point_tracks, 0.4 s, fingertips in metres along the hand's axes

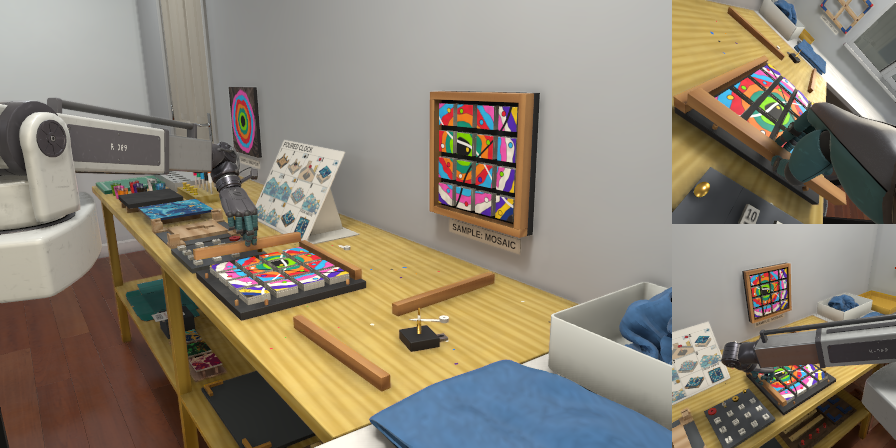R -221 40 1458, 6 97 25, 51 18 -84, 12, tips 15 34 122, 23 62 123, 6 62 123, -8 29 71, -16 29 62. Base. Camera 1289, -4 -96 -26
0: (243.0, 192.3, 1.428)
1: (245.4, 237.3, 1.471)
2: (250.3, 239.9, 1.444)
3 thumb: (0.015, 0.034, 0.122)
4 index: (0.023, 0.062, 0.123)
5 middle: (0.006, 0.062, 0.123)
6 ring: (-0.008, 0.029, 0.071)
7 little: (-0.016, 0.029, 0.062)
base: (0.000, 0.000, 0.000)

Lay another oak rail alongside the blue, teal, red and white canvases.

0: (240.6, 193.6, 1.426)
1: (244.8, 239.1, 1.465)
2: (247.8, 240.7, 1.448)
3 thumb: (0.017, 0.055, 0.113)
4 index: (0.022, 0.051, 0.120)
5 middle: (0.006, 0.051, 0.118)
6 ring: (-0.008, 0.029, 0.069)
7 little: (-0.016, 0.030, 0.064)
